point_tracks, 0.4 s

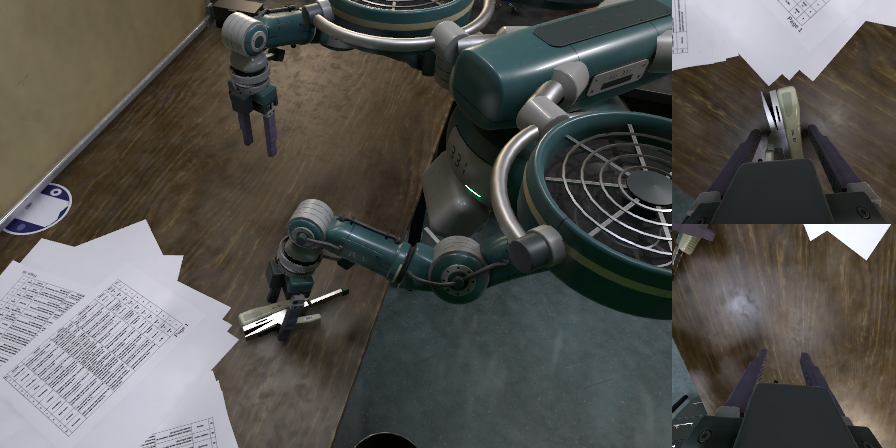R -146 -153 1046, 0 66 75, -83 -42 37, 48. L -101 159 951, -28 70 66, -30 -72 63, 70. Camera 834, 0 -66 -75
0: (251.7, 90.8, 0.956)
1: (272.8, 149.8, 1.034)
2: (245.5, 136.8, 1.059)
10: (292.9, 270.0, 0.872)
11: (271.4, 293.5, 0.979)
12: (283.6, 335.7, 0.923)

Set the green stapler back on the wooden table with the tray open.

0: (251.9, 90.8, 0.956)
1: (272.9, 149.8, 1.034)
2: (245.6, 136.8, 1.059)
10: (296.4, 249.9, 0.832)
11: (273.4, 276.2, 0.940)
12: (286.5, 320.3, 0.882)
